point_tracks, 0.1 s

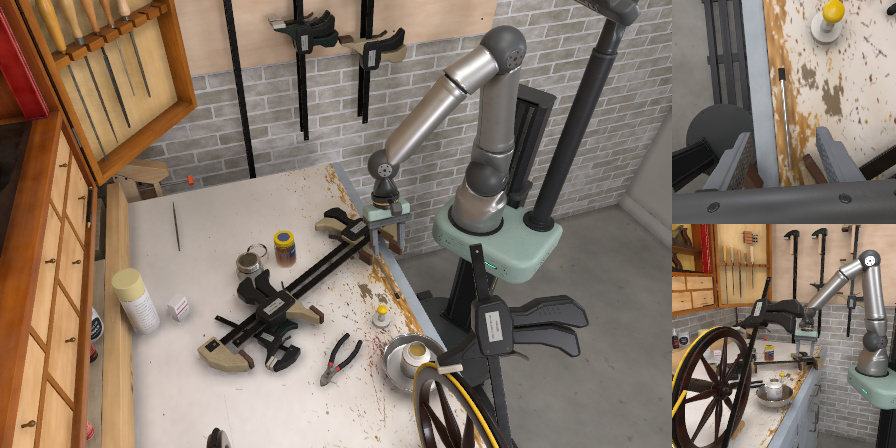R 136 58 1252, 10 89 44, -95 21 -22, 59. Base. Camera 1012, 0 -73 -69
0: (384.9, 203.4, 1.199)
1: (401.3, 241.9, 1.261)
2: (373.2, 248.8, 1.243)
base: (0.000, 0.000, 0.000)

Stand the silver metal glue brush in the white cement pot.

0: (384.6, 204.8, 1.203)
1: (400.9, 243.1, 1.265)
2: (372.9, 250.0, 1.247)
